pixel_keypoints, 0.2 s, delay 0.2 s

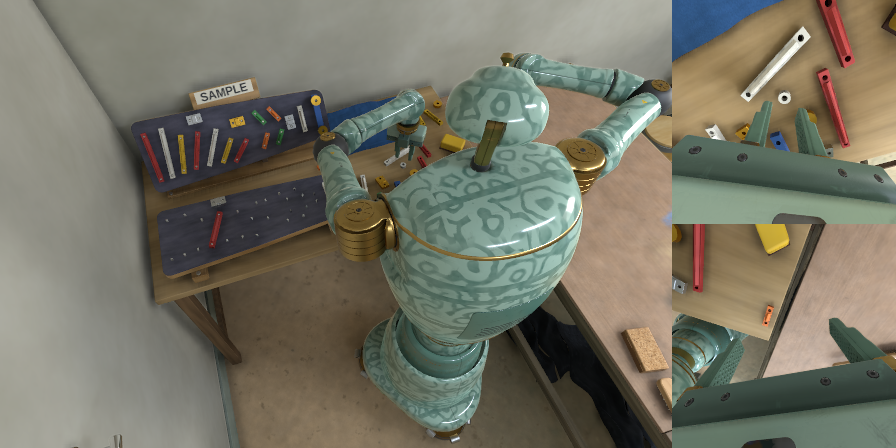R 493 -281 1279, 4 54 84, 62 -68 40, 110. L 219 -223 1396, 6 55 83, 94 26 -23, 31. Base. Camera 1120, -5 -54 -84

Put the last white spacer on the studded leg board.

R677309500 L570361511575403510557397511 B500500500
